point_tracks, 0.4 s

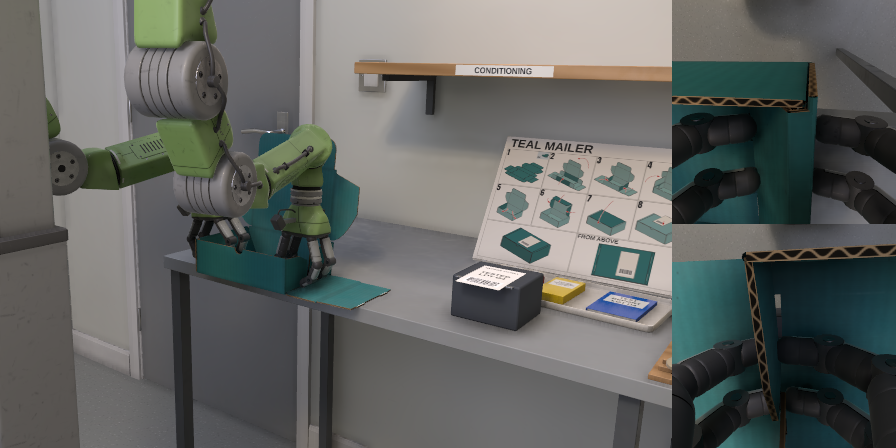R -62 109 1327, -4 98 17, -81 -13 57, 0, tips 15 -11 141, 18 3 132, -18 6 133, -18 -8 134. L -241 77 1427, 8 98 15, -79 -3 61, 30, tips 18 23 129, 18 -23 128, -18 -22 128, -18 23 129. Base. Camera 1211, 2 -98 -22
0: (304.6, 218.0, 1.306)
1: (306.7, 280.3, 1.321)
2: (298.6, 278.4, 1.333)
3: (0.015, -0.011, 0.141)
4: (0.018, 0.003, 0.132)
5: (-0.018, 0.006, 0.133)
6: (-0.018, -0.008, 0.134)
10: (212.4, 202.8, 1.408)
11: (210.4, 259.4, 1.442)
12: (227.1, 260.9, 1.412)
13: (0.018, 0.023, 0.129)
14: (0.018, -0.023, 0.128)
15: (-0.018, -0.022, 0.128)
16: (-0.018, 0.023, 0.129)
base: (0.000, 0.000, 0.000)

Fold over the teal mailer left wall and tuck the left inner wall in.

0: (304.2, 220.4, 1.306)
1: (306.2, 282.6, 1.322)
2: (298.1, 280.7, 1.334)
3: (0.014, -0.004, 0.140)
4: (0.018, -0.004, 0.128)
5: (-0.018, -0.002, 0.128)
6: (-0.018, 0.002, 0.128)
10: (209.1, 204.4, 1.415)
11: (213.3, 261.5, 1.437)
12: (221.6, 261.6, 1.422)
13: (0.018, 0.012, 0.126)
14: (0.018, -0.007, 0.123)
15: (-0.018, -0.007, 0.123)
16: (-0.018, 0.006, 0.123)
